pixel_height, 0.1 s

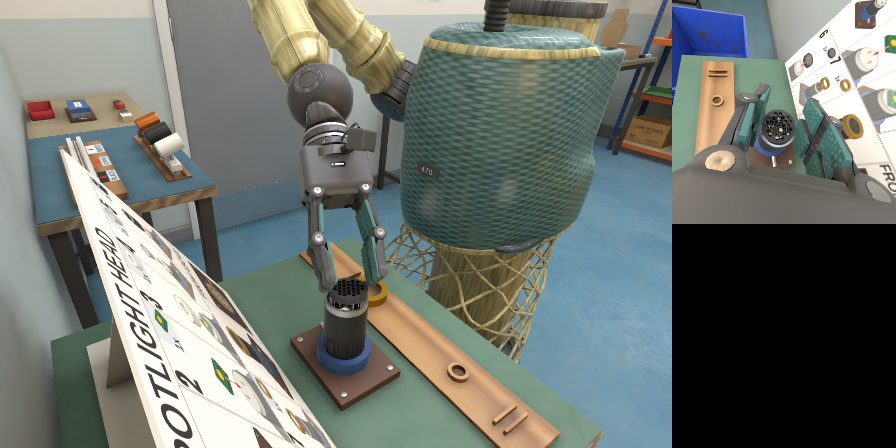R 24 273 367, 18 63 -75, -97 -1 -23, 43. Camera 420, 2 51 86, 100 -3 0

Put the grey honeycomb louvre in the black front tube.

R348272143499500500495
